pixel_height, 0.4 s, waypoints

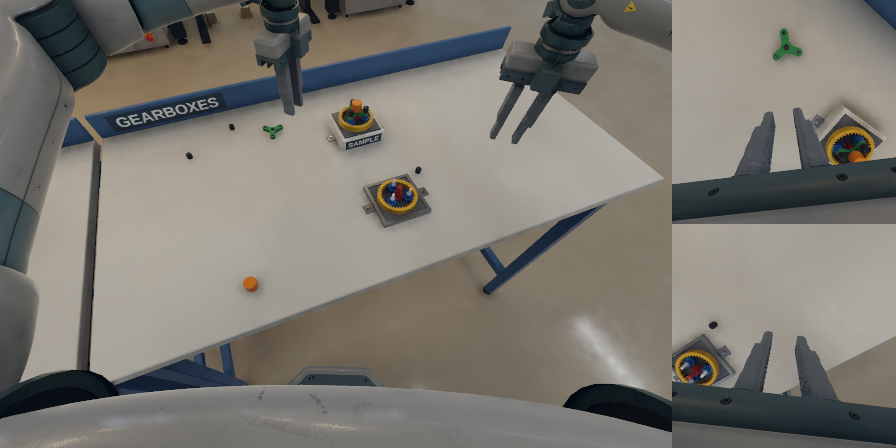R 352 427 493, 0 100 0, 94 0 -33, 32. L -98 438 603, 0 100 -1, 44 0 90, 26. Base. Camera 565, 0 84 54, 100 0 0

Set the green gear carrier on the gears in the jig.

R505133137500500500500 L262102088501497500500 B500500500
